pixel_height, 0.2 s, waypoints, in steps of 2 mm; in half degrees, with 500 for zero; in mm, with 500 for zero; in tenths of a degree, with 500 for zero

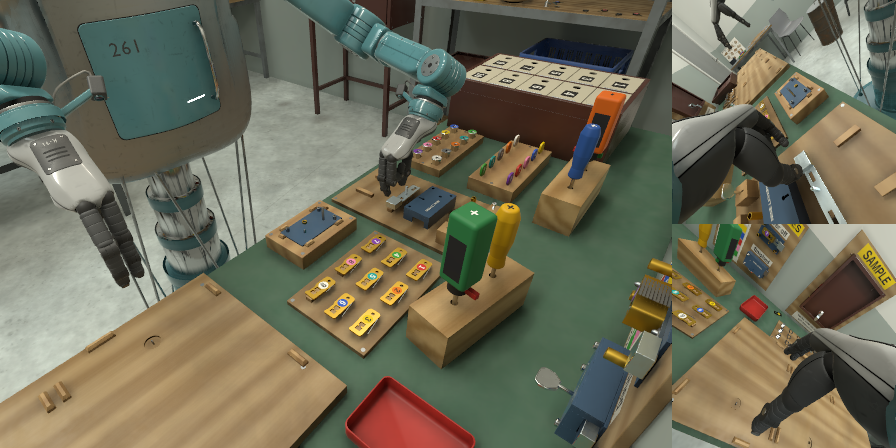R -275 312 372, 0 100 0, 67 0 -75, 96, tips 15 -12 123, 21 106 124, 4 106 125. L 103 449 700, -1 100 0, 66 1 75, 20, tips 15 -22 124, 15 -71 125, 6 -43 74. Base. Camera 1317, -2 61 79, 100 3 0

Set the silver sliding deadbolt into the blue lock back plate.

R111244502 L394186431501501500501t500499500i500499500m500500500 B500500500
